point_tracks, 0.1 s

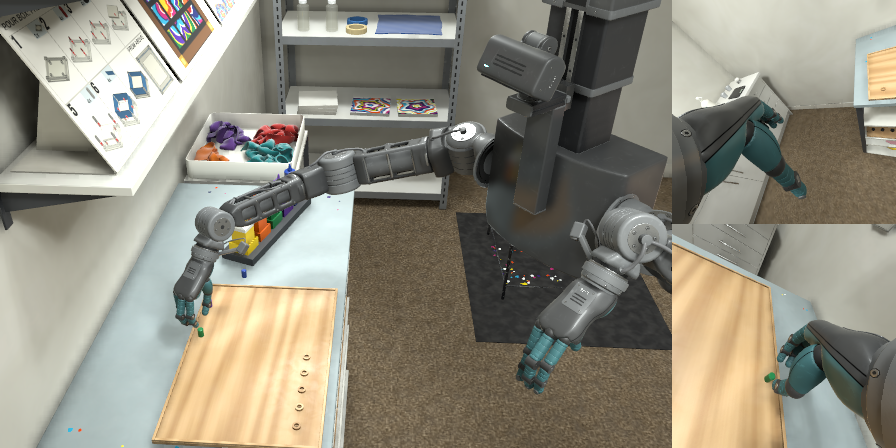R -321 216 1585, 0 84 55, -52 46 -72, 28, tips 15 25 124, 24 69 125, 6 69 125, -10 40 66. L 325 205 1021, 0 84 54, 81 -31 49, 96, tips 15 12 123, 21 -106 124, 4 -106 125, -13 -107 122. Base. Camera 1103, 0 -84 -54
0: (192.0, 274.4, 1.519)
1: (204.6, 309.4, 1.602)
2: (190.8, 321.0, 1.568)
3: (0.015, 0.025, 0.124)
4: (0.024, 0.069, 0.125)
5: (0.006, 0.069, 0.125)
6: (-0.010, 0.040, 0.066)
10: (564.8, 296.4, 0.957)
11: (574.6, 343.6, 1.050)
12: (524.1, 375.0, 0.993)
13: (0.015, 0.012, 0.123)
14: (0.021, -0.106, 0.124)
15: (0.004, -0.106, 0.125)
16: (-0.013, -0.107, 0.122)
base: (0.000, 0.000, 0.000)

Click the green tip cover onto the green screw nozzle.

0: (192.6, 278.0, 1.525)
1: (205.1, 312.9, 1.607)
2: (191.5, 324.6, 1.572)
10: (564.8, 296.4, 0.957)
11: (574.6, 343.6, 1.050)
12: (524.1, 375.1, 0.992)
